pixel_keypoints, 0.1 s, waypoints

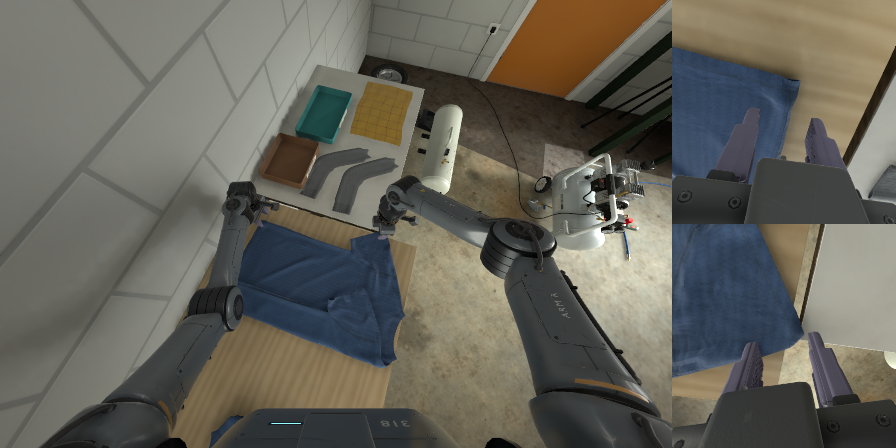R 176 25 896, 1 36 93, -2 -93 36, 45. L -296 -24 925, 0 36 93, 32 -88 34, 46. Base. Head 0 69. Camera 925, 0 -36 -93

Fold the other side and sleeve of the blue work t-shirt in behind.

R547493518542522516539499515 L417472516430481514423501514 B500500499 E499498
